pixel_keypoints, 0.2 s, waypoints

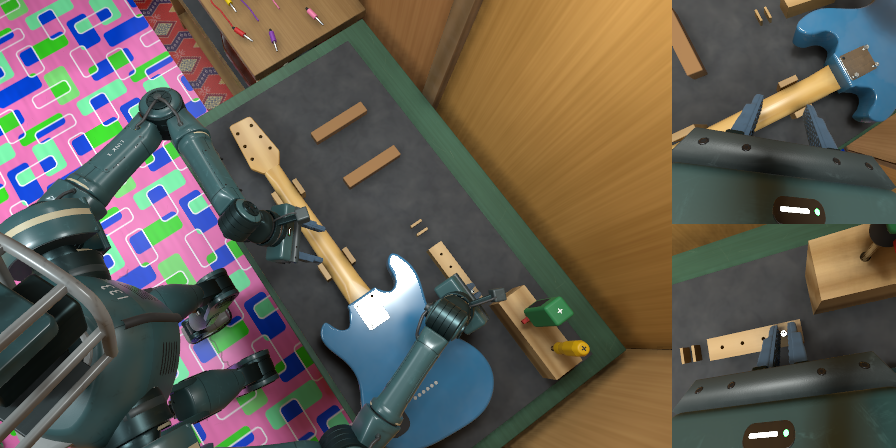R 298 148 1057, 47 -12 87, 56 81 -19, 12. L -40 42 1025, 64 23 73, -7 97 -25, 56. Base. Camera 1128, 0 -24 -97

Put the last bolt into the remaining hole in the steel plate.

R621621500631593499638607501 L439509500 B500500500
